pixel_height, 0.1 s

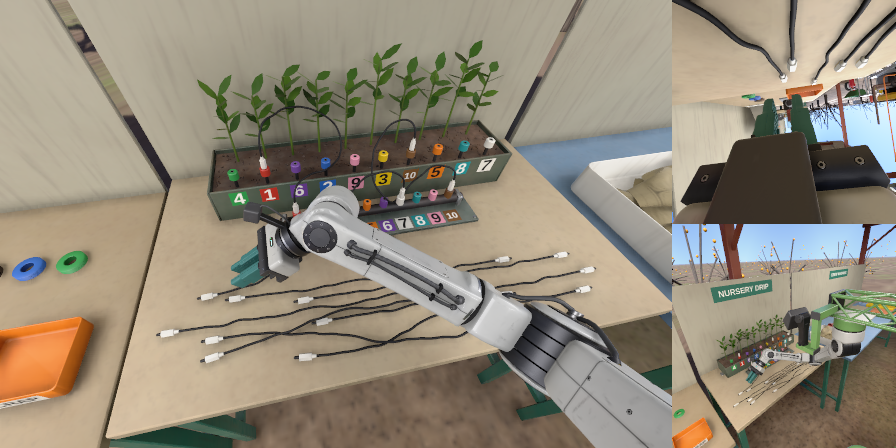R -179 469 270, -79 59 -16, 22 2 -98, 19. Base. Head -12 50. Camera 535, 0 77 64, 100 0 0

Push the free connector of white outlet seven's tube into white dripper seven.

R238276059497503502500 B500500500
